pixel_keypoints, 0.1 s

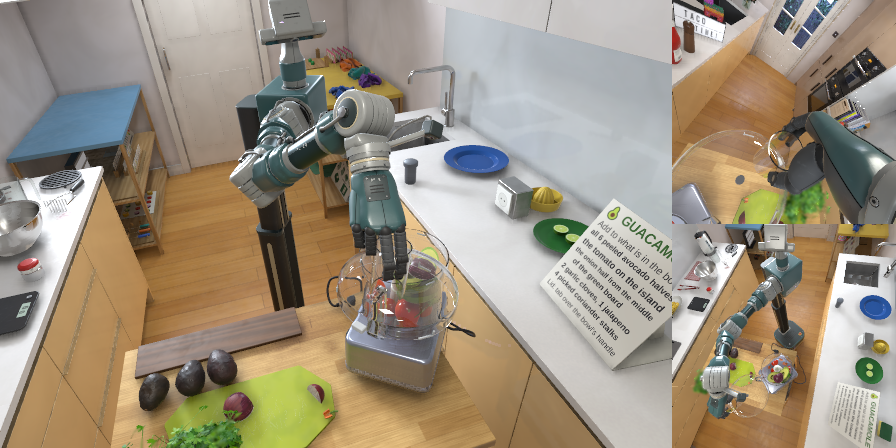R 82 55 669, 8 83 55, 9 54 -84, 48, tips 15 14 125, 24 78 126, 5 76 125, -10 43 56, -22 42 51. Base. Camera 886, -7 -82 -56

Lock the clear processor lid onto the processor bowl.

R559418579553502562566528587t503535491i498480496m500485496r500500500l500500500 B500500500
